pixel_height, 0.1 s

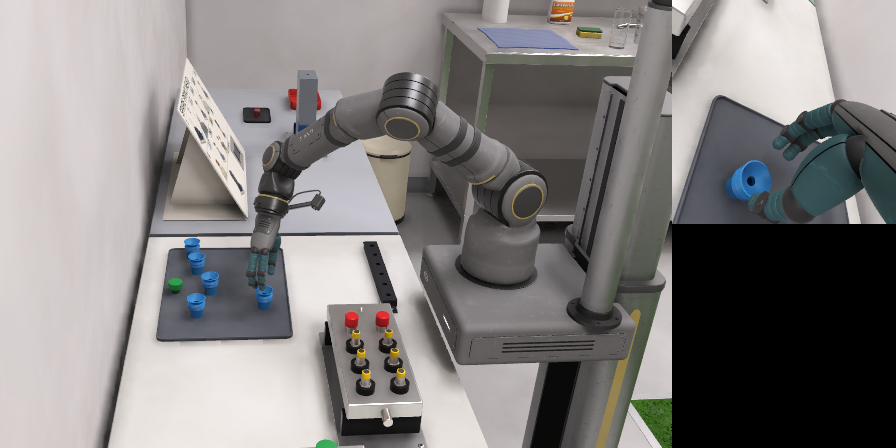R -92 741 1248, 0 100 -1, -34 -1 -94, 42, tips 12 12 104, 20 67 105, 5 67 105. Base. Camera 812, 2 45 89, 100 -5 0

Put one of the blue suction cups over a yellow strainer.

R264279064500500500501t500500500i500500500m500500500 B500500500
